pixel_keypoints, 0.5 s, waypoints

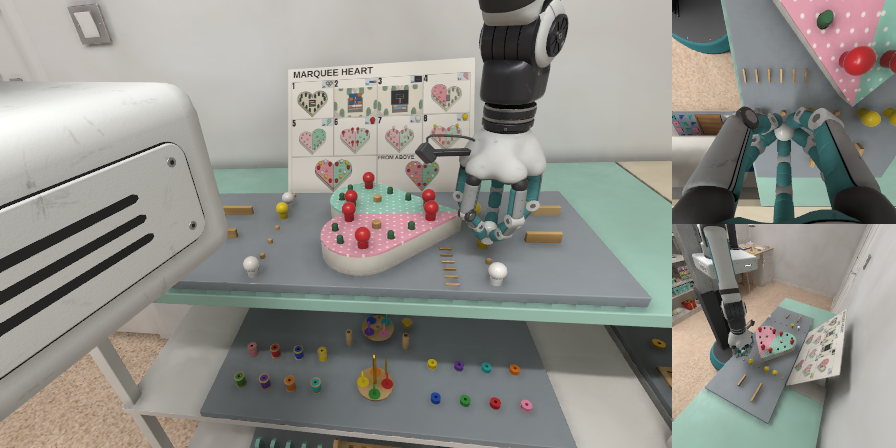R 228 4 525, 8 85 52, 88 -31 36, 17, tips 0 -17 146, 17 -5 146, 10 14 146, -10 13 146, -15 -5 146. Base. Camera 1179, -8 -85 -52

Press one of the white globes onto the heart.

R586341499575467497589457502t500527481i464510471m478470470r522471471l534512471 B500500500
